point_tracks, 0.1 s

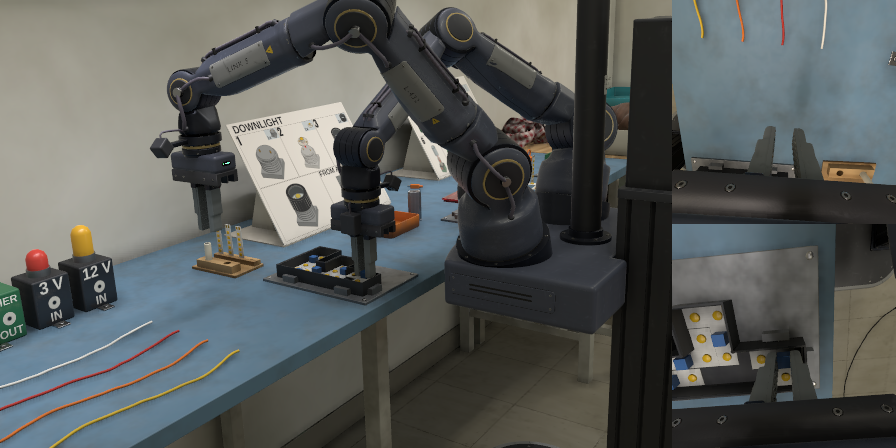R 53 82 1341, 6 96 27, 78 12 -61, 13. L -212 -1 1246, 6 96 27, -78 -12 62, 18. Base. Camera 486, -6 -96 -27
0: (360.8, 204.2, 1.309)
1: (356.8, 266.8, 1.351)
2: (371.4, 269.8, 1.331)
10: (201.0, 151.9, 1.214)
11: (201.4, 220.8, 1.258)
12: (216.6, 223.5, 1.235)
base: (0.000, 0.000, 0.000)

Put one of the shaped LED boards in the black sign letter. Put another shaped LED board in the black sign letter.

0: (360.8, 207.4, 1.310)
1: (358.2, 270.0, 1.351)
2: (370.1, 272.5, 1.335)
